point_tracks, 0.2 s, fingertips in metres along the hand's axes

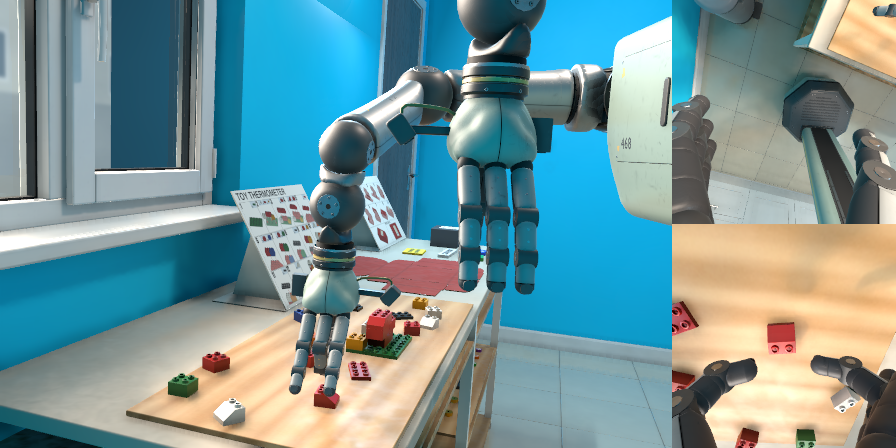R -12 204 872, -6 99 13, -19 11 -98, 44, tips 0 -32 129, 23 103 129, 0 30 130, -23 95 135. L 136 31 574, -5 99 12, 6 -12 99, 126, tips 0 76 145, 23 -74 147, 0 -74 147, -23 -74 147. Base. Camera 373, 5 -99 -12
0: (331.6, 284.0, 0.857)
1: (331.1, 358.8, 0.903)
2: (321.9, 374.2, 0.840)
3 thumb: (0.000, -0.032, 0.129)
4 index: (0.023, 0.103, 0.129)
5 middle: (0.000, 0.030, 0.130)
6 ring: (-0.023, 0.095, 0.135)
10: (490.3, 127.4, 0.559)
11: (468.3, 244.6, 0.646)
12: (495.8, 271.9, 0.501)
13 thumb: (0.000, 0.076, 0.145)
14 index: (0.023, -0.074, 0.147)
15 middle: (0.000, -0.074, 0.147)
16 ring: (-0.023, -0.074, 0.147)
base: (0.000, 0.000, 0.000)

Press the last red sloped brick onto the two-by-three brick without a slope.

0: (331.5, 284.1, 0.856)
1: (330.8, 358.9, 0.902)
2: (321.8, 374.3, 0.840)
4 index: (0.023, 0.102, 0.129)
6 ring: (-0.023, 0.099, 0.132)
10: (490.3, 127.5, 0.559)
11: (468.1, 244.8, 0.646)
12: (495.7, 272.2, 0.501)
